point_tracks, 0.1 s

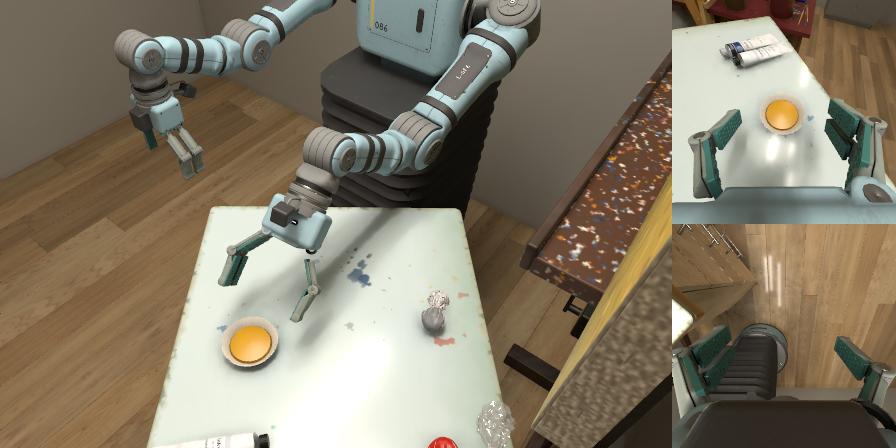R -326 -127 992, 0 69 73, -77 -46 44, 120. L -106 107 712, -42 91 2, -88 -42 23, 103. Camera 1549, 0 -69 -73
0: (156.4, 108.4, 0.905)
1: (194.8, 174.2, 0.961)
2: (151.0, 145.9, 1.023)
10: (296.3, 221.6, 0.709)
11: (225.8, 278.2, 0.726)
12: (298.2, 316.8, 0.698)

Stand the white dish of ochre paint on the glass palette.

0: (156.4, 108.9, 0.905)
1: (194.8, 174.6, 0.962)
2: (151.0, 146.2, 1.023)
10: (296.4, 222.6, 0.710)
11: (226.1, 279.2, 0.727)
12: (298.4, 317.7, 0.699)
